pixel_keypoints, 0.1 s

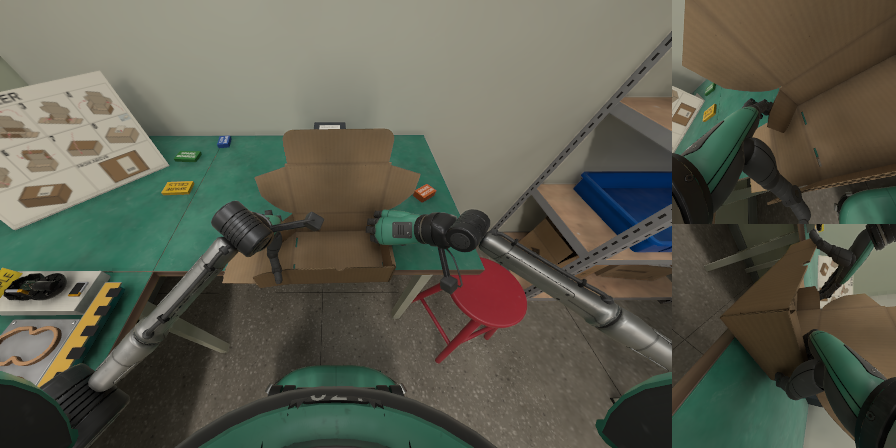R 121 26 579, 0 0 100, -100 -1 0, 5, tips 15 38 122, 21 58 124, 4 58 124, -12 60 121, -27 59 110. L -135 65 528, 1 69 72, 20 71 -68, 96, tips 15 35 108, 22 -128 110, 4 -130 108, -12 -131 105, -31 -125 83. Base. Head 0 46. Camera 1309, 0 -62 -79

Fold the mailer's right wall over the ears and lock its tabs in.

R557519512548515510542515510t502513496i500495499m500495499r500499500l500498499 L431487507444572507442514505t502499501i501501501m500500500r500500500l500500500 B500500500
